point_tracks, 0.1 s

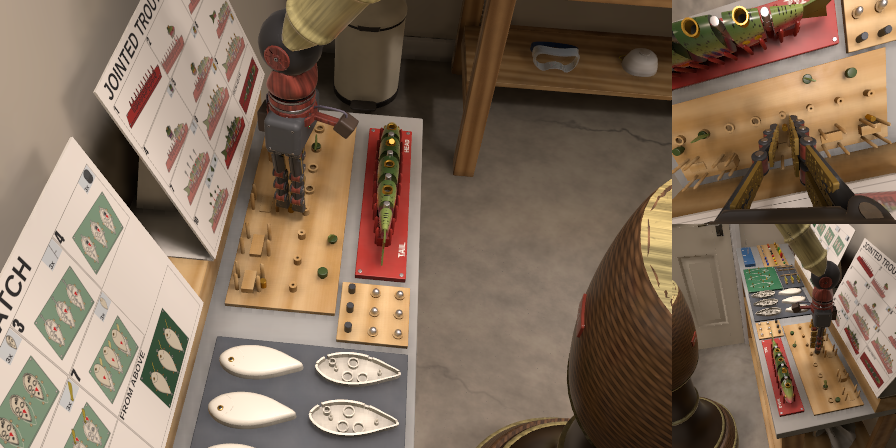R -65 -48 1099, -3 65 76, -30 71 -63, 17. Base. Camera 852, 2 -65 -76
0: (291.8, 134.4, 1.008)
1: (297.0, 184.1, 1.111)
2: (289.0, 200.4, 1.087)
base: (0.000, 0.000, 0.000)

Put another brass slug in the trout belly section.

0: (291.8, 138.9, 1.014)
1: (297.0, 188.0, 1.116)
2: (289.0, 204.3, 1.093)
